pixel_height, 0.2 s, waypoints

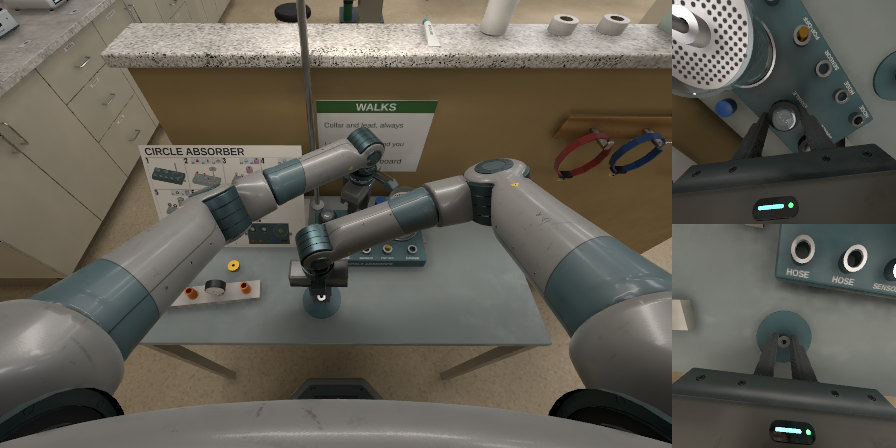R -38 729 272, 0 100 0, 100 0 -1, 21. L 65 682 501, 1 100 0, -52 0 -85, 56. Base. Head 0 55. Camera 750, 0 82 57, 100 0 0

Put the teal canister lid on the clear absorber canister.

R321296020500501500498 L357216066500621500497 B499499500
